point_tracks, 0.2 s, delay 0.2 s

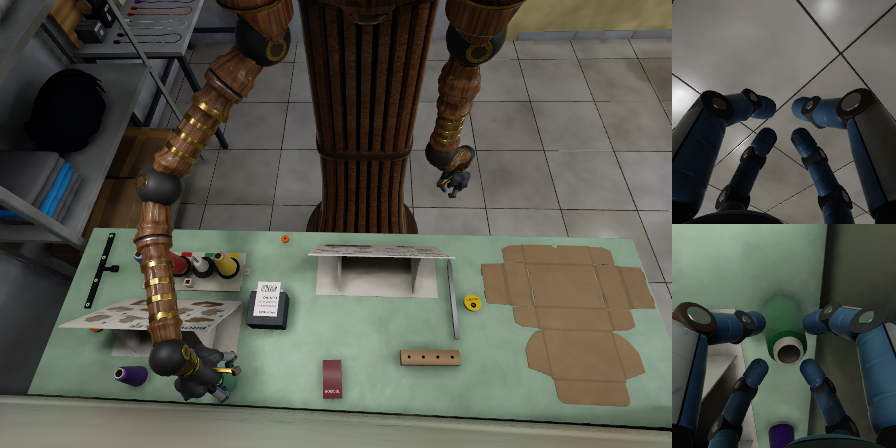R -348 450 1037, 9 54 84, -75 60 -30, 57, tips 0 -38 179, 38 0 178, 0 39 179, -38 0 178. L 579 -174 1809, 5 46 89, -100 -3 7, 30, tips 0 24 178, 25 0 179, 0 -25 179, -25 0 179. Base. Camera 1975, -5 -46 -89
0: (198.4, 369.7, 0.936)
1: (226.6, 368.0, 1.049)
2: (204.1, 387.3, 1.026)
3: (0.000, -0.038, 0.179)
4: (0.038, 0.000, 0.178)
5: (0.000, 0.039, 0.179)
6: (-0.038, 0.000, 0.178)
10: (454.9, 175.1, 1.702)
11: (444.1, 188.7, 1.810)
12: (454.0, 188.9, 1.807)
13: (0.000, 0.024, 0.178)
14: (0.025, 0.000, 0.179)
15: (0.000, -0.025, 0.179)
16: (-0.025, 0.000, 0.179)
base: (0.000, 0.000, 0.000)

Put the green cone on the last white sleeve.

0: (201.0, 371.4, 0.948)
1: (228.4, 369.9, 1.060)
2: (206.2, 388.9, 1.036)
3: (0.000, -0.038, 0.178)
4: (0.039, 0.000, 0.178)
5: (0.000, 0.038, 0.178)
10: (454.9, 175.1, 1.702)
11: (444.0, 188.7, 1.810)
12: (454.1, 188.9, 1.807)
13: (0.000, 0.025, 0.178)
